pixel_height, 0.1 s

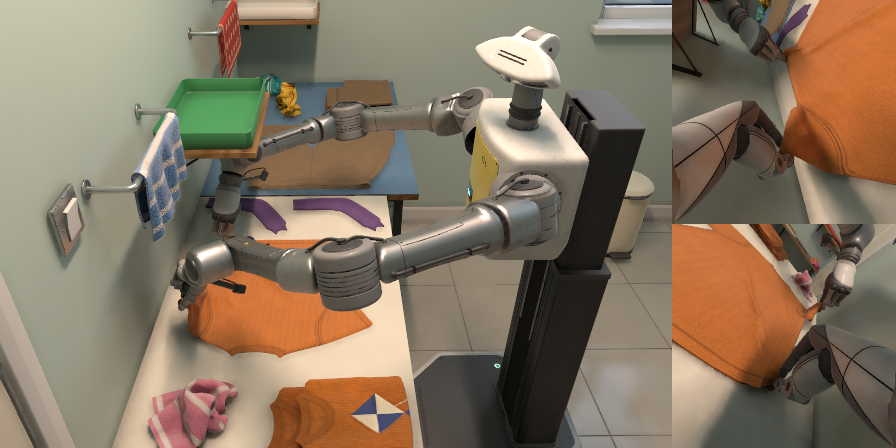R -308 950 1311, -22 98 -2, -3 -3 -100, 0, tips 17 42 133, 18 59 134, 7 48 68, -11 46 60. L -357 909 1003, -47 88 -8, 17 0 -99, 0, tips 18 -43 132, 18 -60 133, 7 -48 68, -11 -46 60. Base. Camera 984, 0 57 82, 100 1 0

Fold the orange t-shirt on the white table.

R227235041499500507500t501509497i502491497m500500501r500500500 L187296090500502503500t500492497i501508497m500500500r500501501
